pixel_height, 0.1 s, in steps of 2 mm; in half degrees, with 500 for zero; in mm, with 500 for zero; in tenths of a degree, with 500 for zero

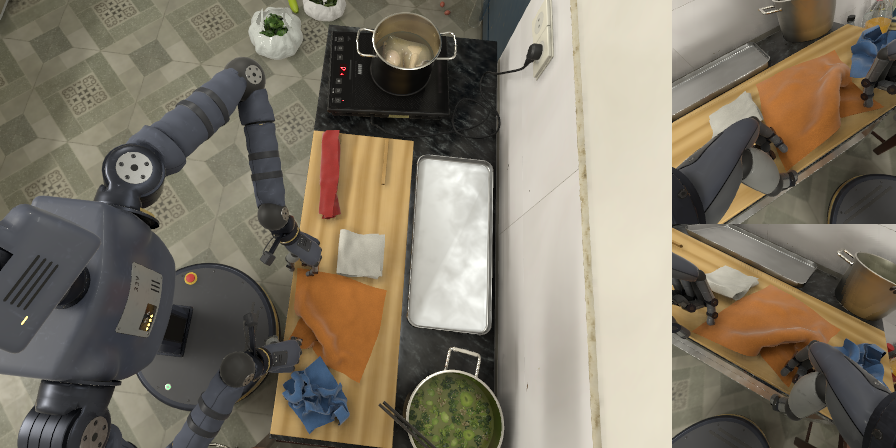R -121 1228 86, -14 93 33, 99 16 -2, 18, tips 15 24 124, 15 71 126, 6 44 74, -10 40 66, -21 39 60. L -83 1229 265, -22 94 -25, -95 -15 26, 17, tips 15 -24 125, 15 -69 125, 7 -44 74, -10 -40 66, -22 -39 59. Base. Camera 2007, 1 95 31, 100 -1 0

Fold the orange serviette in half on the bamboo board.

R281340388498500500499t500500500i499500500m500500499r500500500l500500500 L296269388501501500499t500500500i499500500m500500499r500501499l500500500 B500500500
